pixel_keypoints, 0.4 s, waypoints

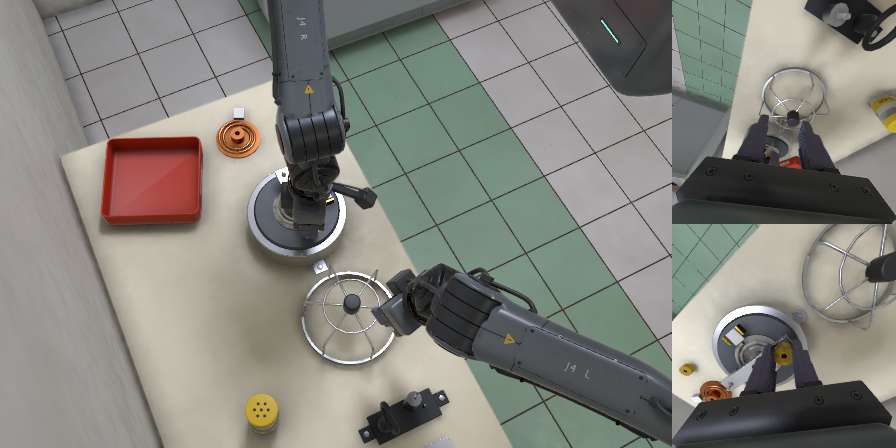R -44 -3 1222, -4 42 91, -4 91 -42, 25. L 88 124 1105, -26 15 95, -76 58 -30, 43. Base. Camera 1219, 4 -42 -91

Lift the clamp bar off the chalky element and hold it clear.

R474446500473487495474503504 L585613500541638500571601500 B500500500
